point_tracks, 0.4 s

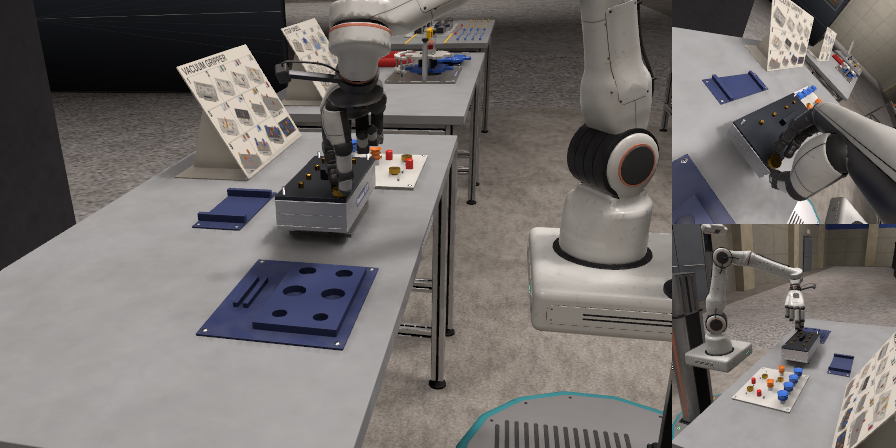R 12 -78 1150, 5 93 36, -11 -36 93, 32, tips 21 40 177, 34 93 178, 9 94 178, -14 57 94, -30 55 85. Base. Camera 468, -4 -93 -37
0: (338.1, 108.2, 1.106)
1: (343.7, 182.1, 1.126)
2: (340.0, 173.1, 1.174)
3: (0.021, 0.040, 0.177)
4: (0.034, 0.093, 0.178)
5: (0.009, 0.094, 0.178)
6: (-0.014, 0.057, 0.094)
7: (-0.030, 0.055, 0.085)
base: (0.000, 0.000, 0.000)

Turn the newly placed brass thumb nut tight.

0: (336.7, 108.4, 1.106)
1: (341.9, 182.4, 1.125)
2: (337.6, 173.2, 1.174)
3: (0.022, 0.039, 0.177)
4: (0.034, 0.094, 0.178)
6: (-0.014, 0.057, 0.095)
